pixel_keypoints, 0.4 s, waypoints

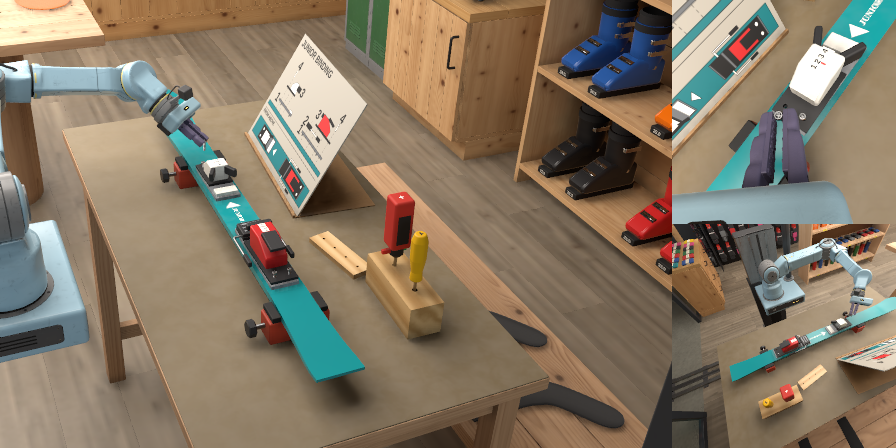R -307 -189 1971, 74 67 9, -35 50 -79, 8. Base. Camera 1069, 5 -84 -55

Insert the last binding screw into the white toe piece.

R324323501366373500362379503 B500499500
